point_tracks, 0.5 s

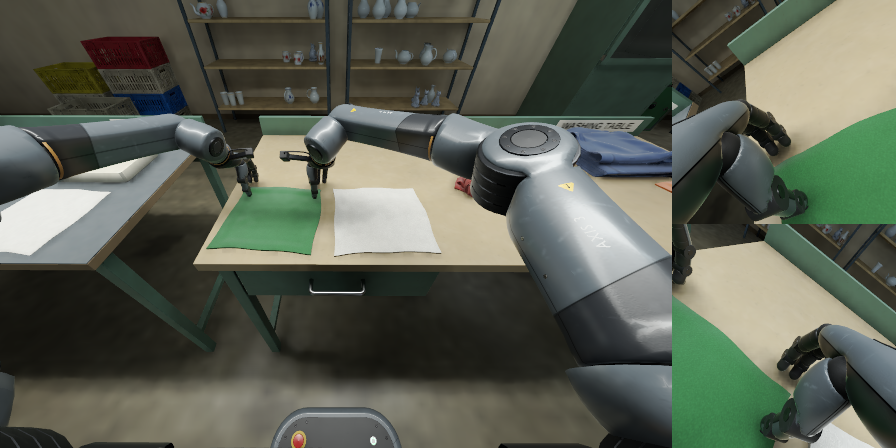R -67 -115 692, -9 71 70, -8 -70 71, 54, tips 17 11 124, 27 82 125, 6 82 125, -16 82 121. L -268 -123 702, 8 69 71, 8 71 -70, 54, tips 17 -11 123, 27 -82 125, 6 -82 124, -16 -82 121. Base. Head 0 45. Camera 1238, 0 -71 -71
0: (314.3, 149.1, 0.608)
1: (313.5, 192.9, 0.666)
2: (313.2, 178.8, 0.718)
3: (0.017, 0.011, 0.124)
4: (0.027, 0.082, 0.125)
5: (0.006, 0.082, 0.125)
6: (-0.016, 0.082, 0.121)
10: (234.1, 148.1, 0.617)
11: (247.3, 191.0, 0.676)
12: (251.7, 177.1, 0.728)
13: (0.017, -0.011, 0.123)
14: (0.027, -0.082, 0.125)
15: (0.006, -0.082, 0.124)
16: (-0.016, -0.082, 0.121)
base: (0.000, 0.000, 0.000)
head: (0.002, 0.787)

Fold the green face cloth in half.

0: (314.3, 149.1, 0.608)
1: (313.5, 193.0, 0.666)
2: (313.2, 178.8, 0.718)
6: (-0.016, 0.083, 0.121)
10: (233.3, 147.3, 0.614)
11: (246.6, 190.5, 0.674)
12: (251.0, 176.5, 0.726)
13: (0.017, -0.010, 0.123)
14: (0.027, -0.083, 0.124)
15: (0.006, -0.082, 0.125)
16: (-0.015, -0.082, 0.121)
base: (0.000, 0.000, -0.001)
